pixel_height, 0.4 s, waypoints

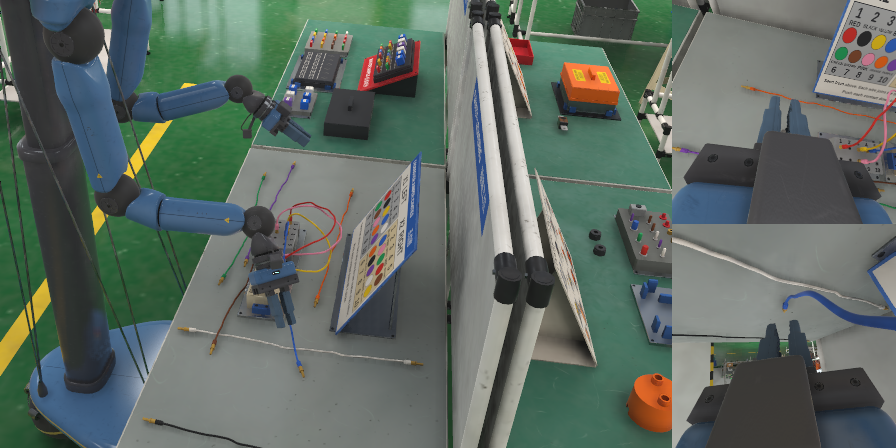R -46 1106 1242, 32 76 -56, 87 0 49, 15. L -30 971 1837, 81 58 -9, -11 0 -99, 12. Base. Camera 1189, 3 56 83, 100 -6 0

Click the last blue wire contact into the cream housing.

R297345054510511505500 L304138218 B500500500
